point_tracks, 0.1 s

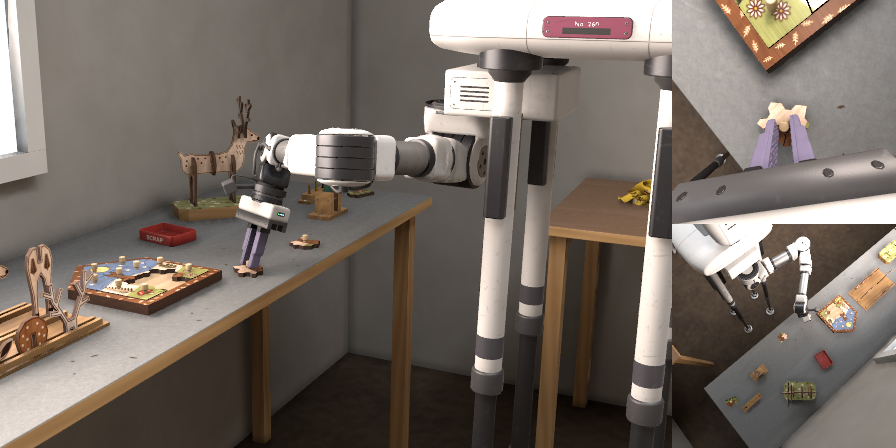R -170 73 1731, -27 96 5, -64 -21 74, 16. Base. Camera 1385, 1 -97 -25
0: (265.0, 201.3, 1.726)
1: (254.3, 262.0, 1.718)
2: (244.0, 257.5, 1.744)
base: (0.000, 0.000, 0.000)

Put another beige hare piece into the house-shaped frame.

0: (265.1, 201.1, 1.726)
1: (252.1, 260.8, 1.724)
2: (246.3, 258.4, 1.739)
